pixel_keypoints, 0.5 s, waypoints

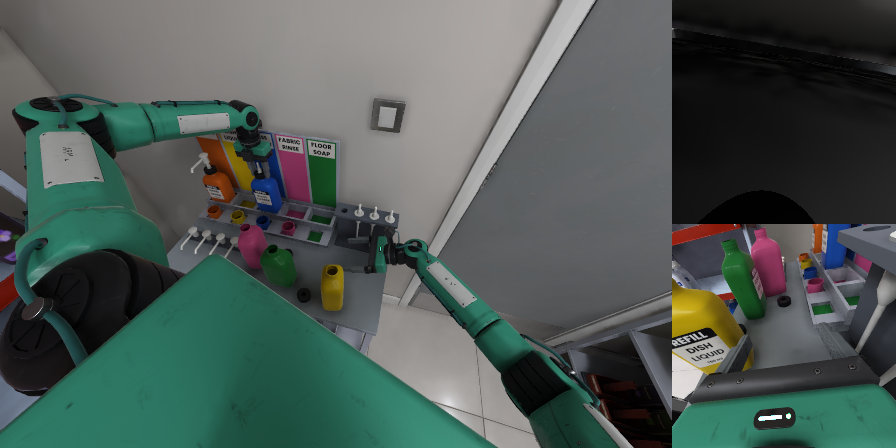R 44 99 769, -93 4 36, 21 -75 63, 100. L -272 -183 840, 0 64 77, 95 23 -19, 44. Base. Camera 738, 0 -64 -76

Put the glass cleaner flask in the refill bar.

R549543499509567499515522499 L417389527432434526419430523 B500500500
